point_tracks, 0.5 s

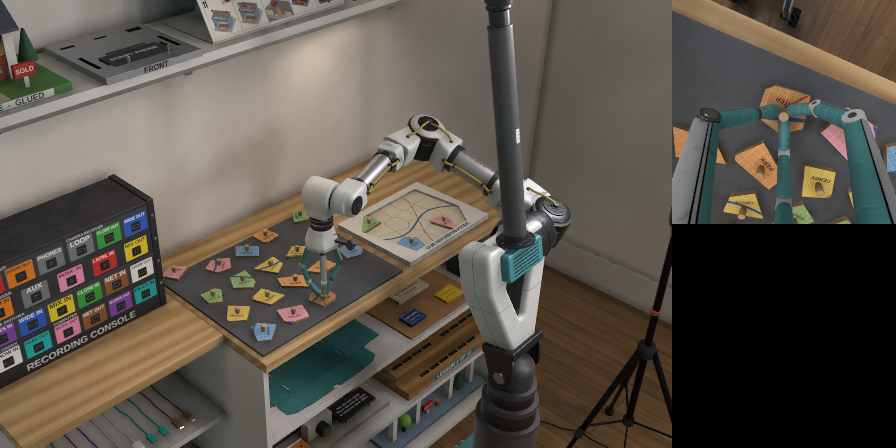R -36 176 2176, 0 85 53, -81 31 -50, 8, tips 0 -11 199, 9 5 198, -9 5 199. Base. Camera 1332, 0 -85 -53
0: (320.6, 252.7, 2.112)
1: (325.6, 289.4, 2.183)
2: (316.6, 293.3, 2.169)
3: (0.000, -0.011, 0.199)
4: (0.009, 0.005, 0.198)
5: (-0.009, 0.005, 0.199)
base: (0.000, 0.000, 0.000)

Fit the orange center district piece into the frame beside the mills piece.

0: (337.0, 229.3, 2.139)
1: (339.7, 266.9, 2.207)
2: (333.6, 269.5, 2.197)
3: (0.000, -0.005, 0.197)
4: (0.001, 0.000, 0.195)
5: (-0.001, 0.000, 0.196)
